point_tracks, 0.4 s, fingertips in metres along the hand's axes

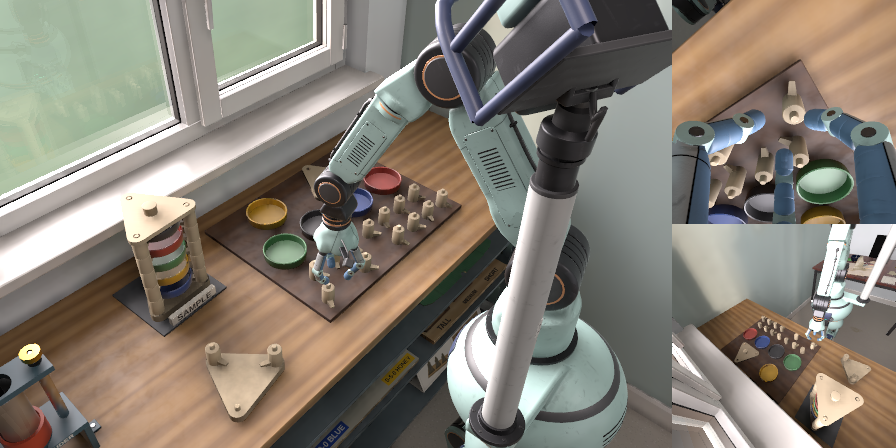R -2 107 1282, -2 74 67, -97 -18 17, 41, tips 0 -28 147, 25 15 147, -24 14 147. Base. Camera 1041, 2 -75 -66
0: (335.4, 231.3, 1.201)
1: (347.3, 273.5, 1.276)
2: (321.0, 268.1, 1.287)
3 thumb: (0.000, -0.028, 0.147)
4 index: (0.025, 0.015, 0.147)
5 middle: (-0.024, 0.014, 0.147)
base: (0.000, 0.000, 0.000)

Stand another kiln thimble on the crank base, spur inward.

0: (361.3, 208.1, 1.265)
1: (371.3, 247.2, 1.346)
2: (345.5, 247.2, 1.344)
